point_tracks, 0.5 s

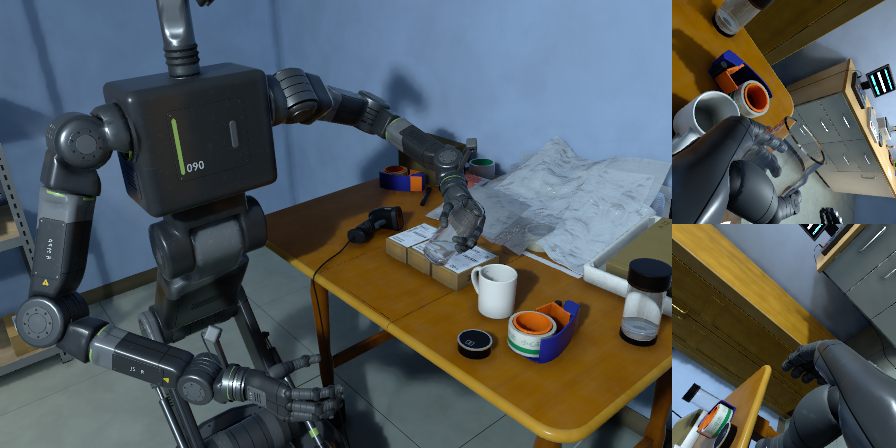R -19 264 985, 91 -19 36, 40 36 -84, 81, tips 15 -1 124, 21 95 125, 4 94 125, -13 95 122, -28 96 107. L 244 13 1163, -55 47 -68, -77 -61 20, 35, tips 15 -25 123, 21 -90 128, 4 -61 125, -12 -75 121, -27 -82 109. Camera 725, -7 -90 -42
0: (258.1, 394.5, 0.942)
1: (313.4, 357.9, 1.027)
2: (335.8, 391.8, 0.943)
3: (0.015, -0.001, 0.124)
4: (0.021, 0.095, 0.125)
5: (0.004, 0.094, 0.125)
6: (-0.013, 0.095, 0.122)
7: (-0.028, 0.096, 0.107)
10: (475.2, 203.1, 1.245)
11: (442.1, 221.0, 1.168)
12: (463.8, 237.3, 1.157)
13: (0.015, -0.025, 0.123)
14: (0.021, -0.090, 0.128)
15: (0.004, -0.061, 0.125)
16: (-0.012, -0.075, 0.121)
17: (-0.027, -0.082, 0.109)

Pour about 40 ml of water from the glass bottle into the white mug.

0: (258.0, 394.4, 0.942)
1: (313.4, 357.7, 1.027)
2: (335.7, 391.6, 0.943)
4: (0.021, 0.094, 0.125)
7: (-0.027, 0.096, 0.107)
10: (480.5, 205.4, 1.270)
11: (454.1, 224.9, 1.187)
12: (464.8, 239.2, 1.190)
13: (0.016, -0.054, 0.114)
14: (0.020, -0.083, 0.128)
15: (0.005, -0.048, 0.120)
16: (-0.012, -0.075, 0.122)
17: (-0.027, -0.078, 0.109)
